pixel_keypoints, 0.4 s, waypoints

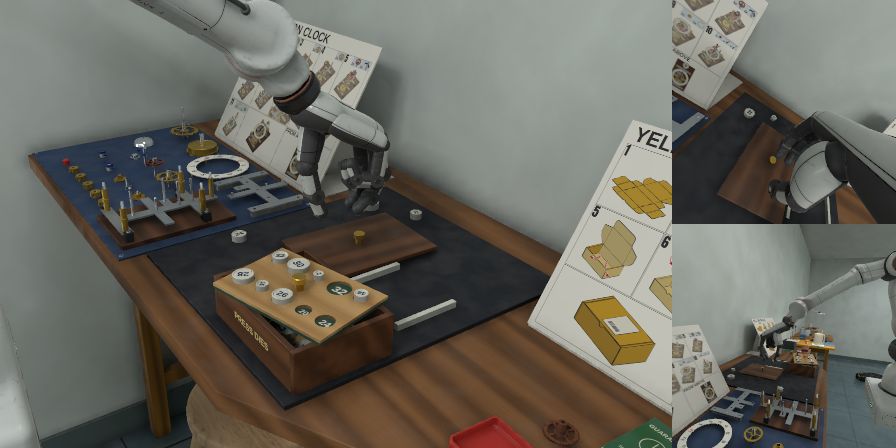R 4 -31 1067, -2 90 44, 87 -20 45, 37, tips 22 37 177, 34 96 178, 9 95 178, -14 57 93, -30 55 85. Base. Camera 555, 1 -89 -45

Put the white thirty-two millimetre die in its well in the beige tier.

R534340635515444630546434629t500500500m500499500r500500500l500500500 B500500500
